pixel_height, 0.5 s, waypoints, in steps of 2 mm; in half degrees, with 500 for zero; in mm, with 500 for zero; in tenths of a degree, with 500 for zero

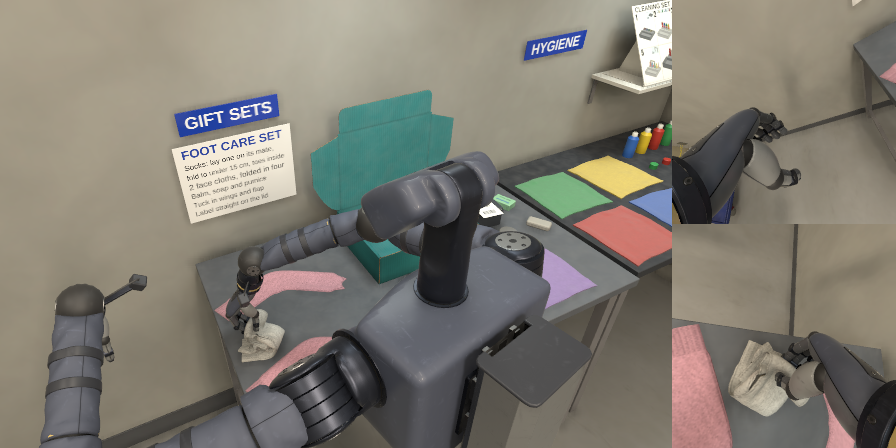R -252 955 870, 37 93 -2, -93 37 4, 4, tips 16 42 122, 21 61 125, 4 61 125, -12 56 122, -28 58 109. L -498 740 640, 0 100 0, 69 0 -72, 60, tips 15 -10 124, 21 -84 126, 4 -85 125, -13 -85 122, -28 -87 109. Base. Camera 1809, -2 58 81, 100 3 0

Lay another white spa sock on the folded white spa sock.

R252328425500502499496t501512495i500491497m500496499r500500499l500500500 L101344535500500500501t500500500i500500500m500500500r500500500l500500500 B500500500
